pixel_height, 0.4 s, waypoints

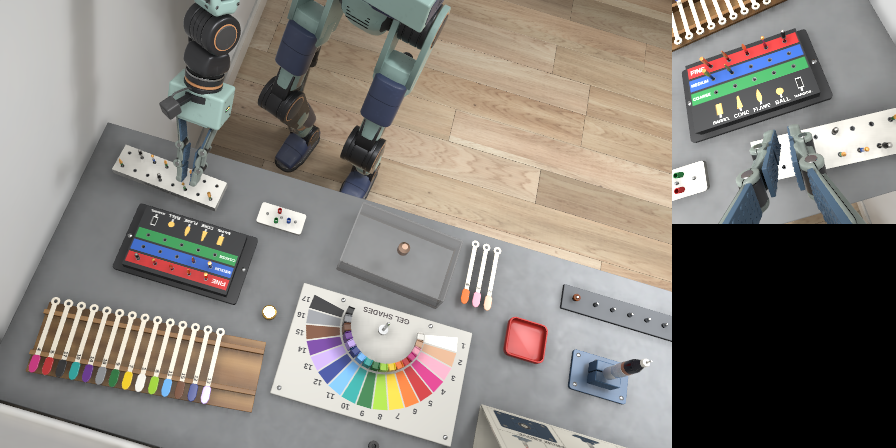R -145 1071 516, -17 87 -47, -95 -1 32, 13. Base. Camera 1161, 11 92 37, 99 -11 0

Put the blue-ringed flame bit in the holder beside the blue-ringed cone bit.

R189160079501501500500 B500500500
